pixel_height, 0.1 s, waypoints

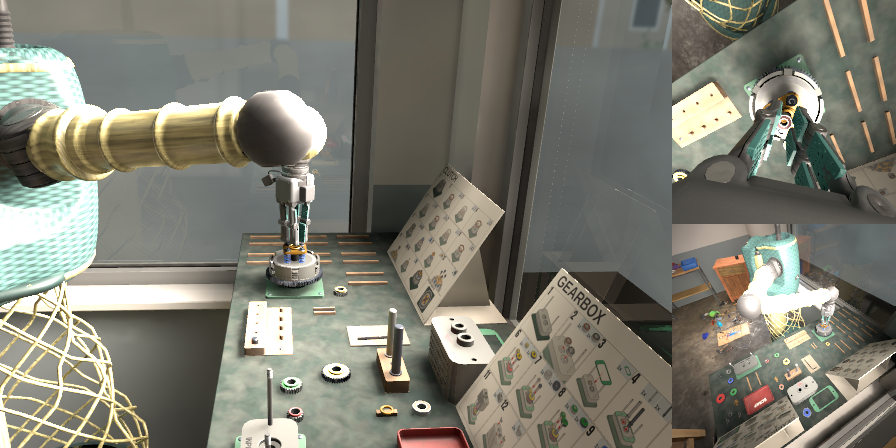R -87 501 1334, -1 100 -1, 63 1 77, 17. Base. Camera 640, 1 33 94, 100 -3 0

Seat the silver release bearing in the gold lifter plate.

R293234137500500500490 B500500500
